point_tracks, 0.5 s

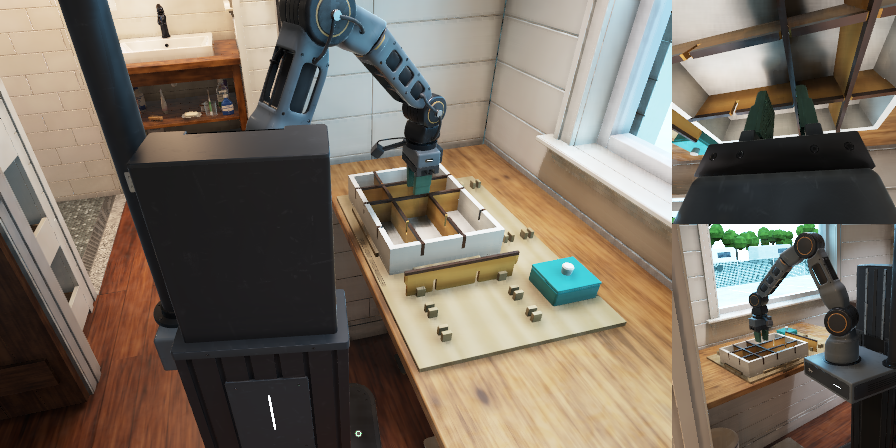R 195 -93 1070, 4 83 56, -23 -54 81, 30. Base. Camera 645, -3 -83 -56
0: (420.8, 136.6, 1.002)
1: (421.2, 188.7, 1.050)
2: (413.3, 178.9, 1.090)
base: (0.000, 0.000, 0.000)

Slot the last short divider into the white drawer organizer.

0: (446.4, 154.5, 0.890)
1: (445.3, 212.0, 0.937)
2: (435.6, 200.1, 0.977)
